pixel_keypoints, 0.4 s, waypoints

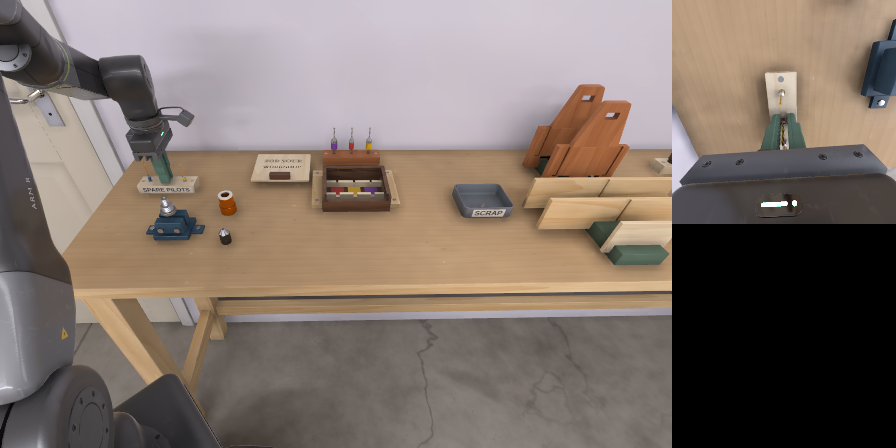R -396 -112 818, -1 74 67, 7 67 -74, 10. Base. Camera 1362, 1 -75 -67

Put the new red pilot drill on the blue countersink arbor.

R312350492330418488327425497 B500500500
